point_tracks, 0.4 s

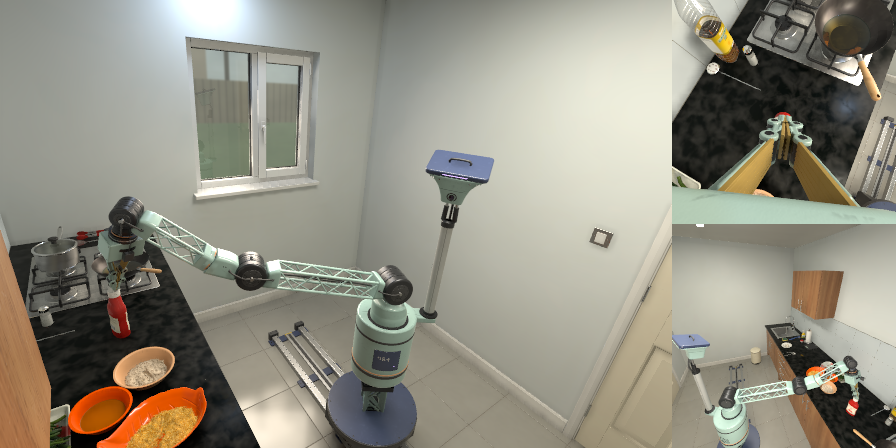R -833 224 1340, -42 77 48, 58 -18 79, 0. Base. Camera 1023, 8 -92 -39
0: (118.0, 259.4, 1.282)
1: (111.3, 283.2, 1.332)
2: (117.0, 281.6, 1.348)
base: (0.000, 0.000, 0.000)

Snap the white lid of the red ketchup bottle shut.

0: (117.4, 262.3, 1.286)
1: (111.2, 286.0, 1.336)
2: (116.9, 284.3, 1.352)
